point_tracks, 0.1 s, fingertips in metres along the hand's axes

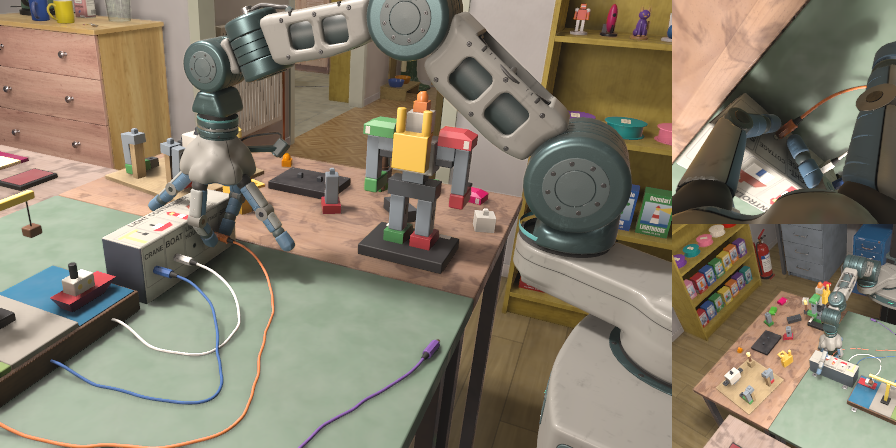R -185 12 940, -8 90 44, -42 37 -83, 19, tips 0 -19 157, 123 0 139, 0 19 158, -123 0 139. Base. Camera 460, 3 -91 -41
0: (217.1, 158.5, 0.888)
1: (224.5, 225.8, 0.956)
2: (210.3, 235.0, 0.924)
3 thumb: (0.000, -0.019, 0.157)
4 index: (0.123, 0.000, 0.139)
5 middle: (0.000, 0.019, 0.158)
6 ring: (-0.123, 0.000, 0.139)
base: (0.000, 0.000, 0.000)

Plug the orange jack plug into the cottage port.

0: (226.9, 163.1, 0.885)
1: (226.1, 227.8, 0.957)
2: (211.9, 237.1, 0.924)
3 thumb: (0.000, -0.018, 0.157)
5 middle: (0.000, 0.018, 0.158)
